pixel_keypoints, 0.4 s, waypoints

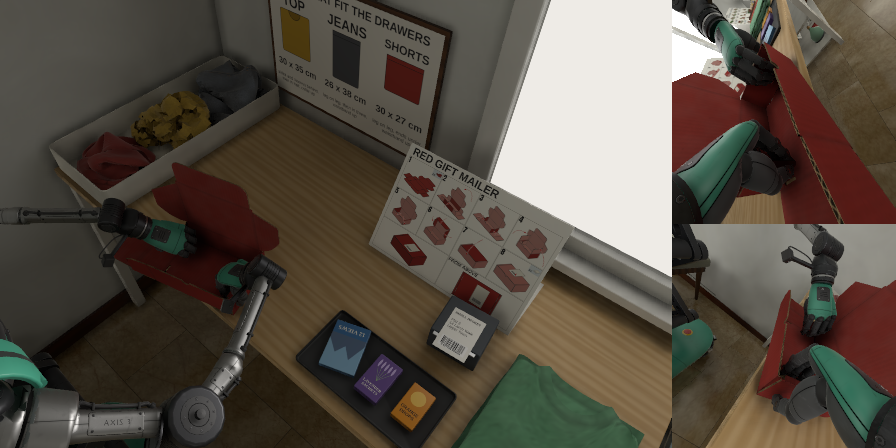R -246 179 1216, -6 63 77, -80 -50 34, 20, tips 16 30 123, 21 63 125, 4 67 125, -12 72 121, -28 69 110. L -398 75 1326, 14 29 95, -95 -24 21, 0, tips 16 -38 123, 20 -50 125, 5 -49 124, -12 -47 120, -27 -57 108. Base. Camera 1854, 1 -65 -76

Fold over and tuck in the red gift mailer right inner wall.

R399572496402613503395604496t502516495i499490497m500497499r500497500l500498500 L328527504346543503352546503t502464480i498522488m500507496r500501499l500500500 B499500500
